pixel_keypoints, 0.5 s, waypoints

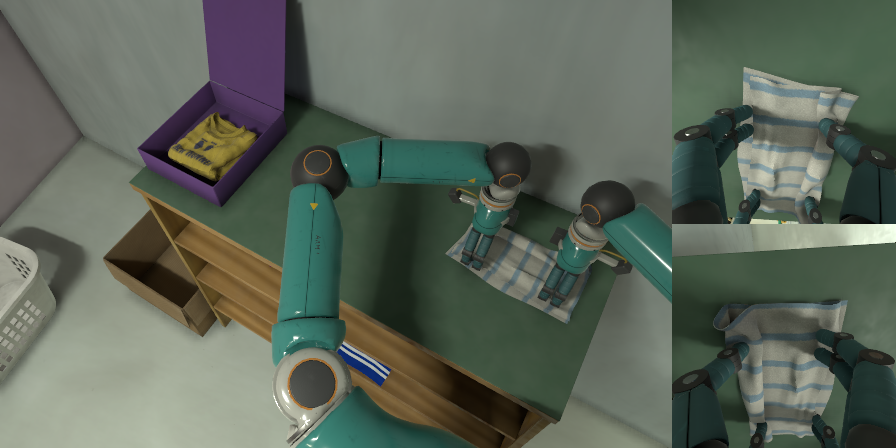R 413 103 973, 4 56 83, -54 71 -45, 73, tips 0 -48 145, 12 43 147, -12 42 147. L 285 42 1022, 6 58 81, 54 -70 46, 73, tips 0 48 145, 12 -42 147, -12 -42 147. Base. Camera 1758, -6 -55 -83

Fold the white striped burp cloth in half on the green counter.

R742529504727553502712606505t500506500i500498500m500499500 L656474503654502504633557501t500501501i500498500m500498500 B500500500
